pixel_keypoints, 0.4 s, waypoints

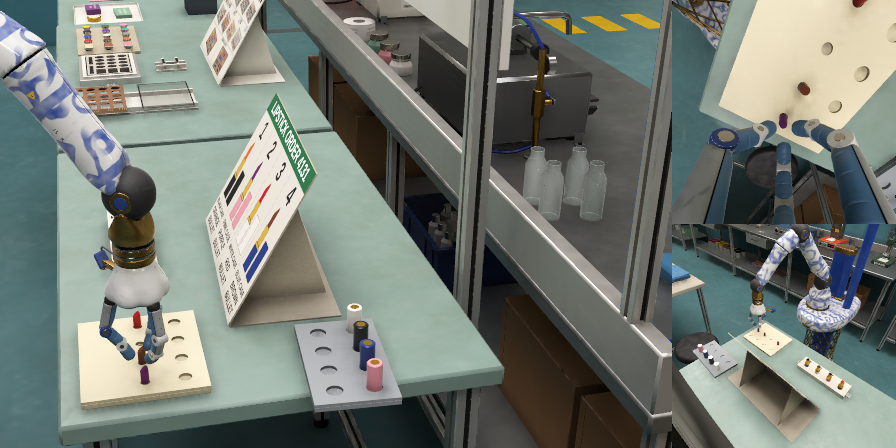R -285 185 1509, -1 90 43, 97 -10 22, 22, tips 0 -19 147, 16 10 147, -16 9 147. Base. Camera 883, 0 -90 -43

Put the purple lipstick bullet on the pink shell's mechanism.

R302608510296715510320710509t500500500i500500500m500500500 B500500500
